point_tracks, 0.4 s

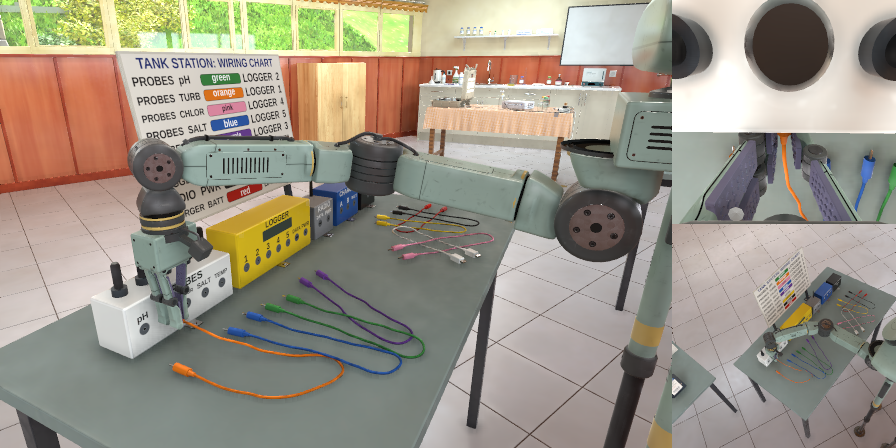R -261 144 736, 0 94 34, 46 -30 83, 12. Base. Camera 436, 0 -94 -34
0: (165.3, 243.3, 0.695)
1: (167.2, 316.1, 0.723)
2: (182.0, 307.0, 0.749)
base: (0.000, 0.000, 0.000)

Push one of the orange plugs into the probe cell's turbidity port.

0: (165.7, 243.2, 0.695)
1: (164.5, 317.9, 0.717)
2: (185.4, 305.1, 0.755)
